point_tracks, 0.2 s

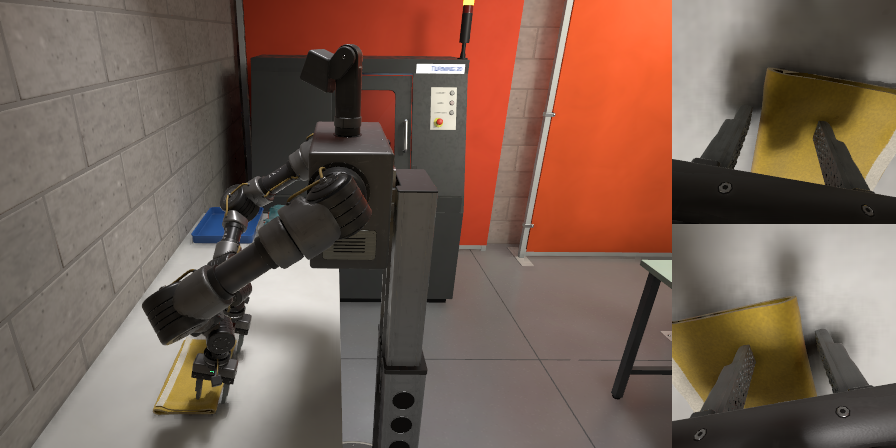R -341 388 1426, -21 90 38, 98 20 8, 58. L -340 470 1232, -21 90 38, -98 -19 -8, 58. Base. Camera 934, 1 -92 -39
0: (231.9, 314.4, 1.381)
1: (214.8, 343.6, 1.423)
2: (239.3, 347.9, 1.429)
10: (215.3, 360.5, 1.187)
11: (196.2, 392.6, 1.229)
12: (224.8, 397.3, 1.235)
base: (0.000, 0.000, 0.000)

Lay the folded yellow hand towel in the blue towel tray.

0: (231.6, 314.6, 1.381)
1: (214.8, 343.8, 1.423)
2: (239.3, 348.0, 1.429)
10: (215.1, 360.6, 1.187)
11: (196.2, 392.8, 1.230)
12: (224.8, 397.4, 1.235)
